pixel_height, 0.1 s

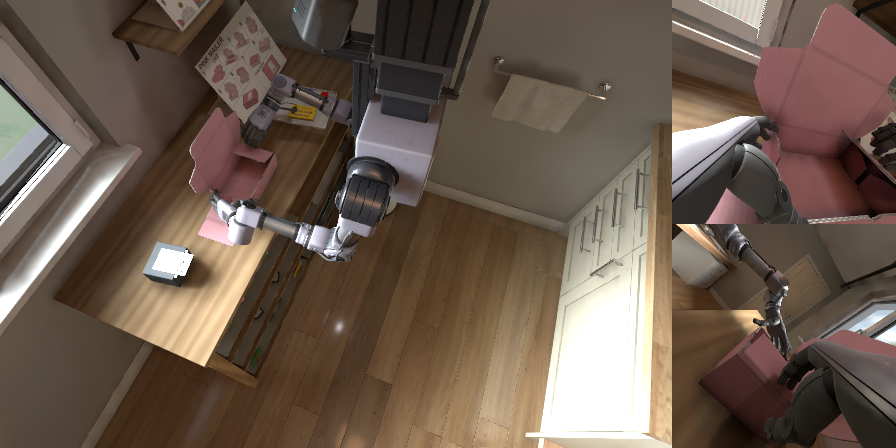R -326 1199 993, -42 86 -27, -30 -42 -86, 45, tips 15 16 125, 23 74 125, 5 78 125, -14 78 122, -35 78 109. L -380 1225 762, 21 55 81, 97 -3 -24, 96, tips 17 30 112, 28 -127 110, 5 -126 112, -17 -120 113, -42 -114 94. Base. Camera 1286, -2 88 47, 100 2 0

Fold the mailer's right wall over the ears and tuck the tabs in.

R255146074508499493502t500500500i501506501m500500500r500500500l500500500 L239198051499500495500t498498501i499504502m500502502r500500501l499500500 B500500500
